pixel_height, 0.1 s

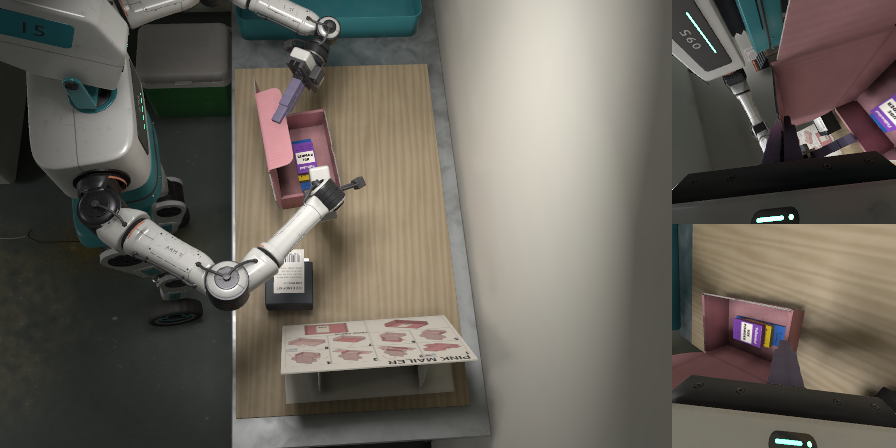R 10 1517 649, -9 90 42, 19 43 -88, 0. L -87 1362 775, -45 19 -87, 29 95 6, 2. Base. Camera 1616, 4 94 35, 100 -4 0

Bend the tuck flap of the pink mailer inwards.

R316192090499500500500 L276116267507499463498 B500500500
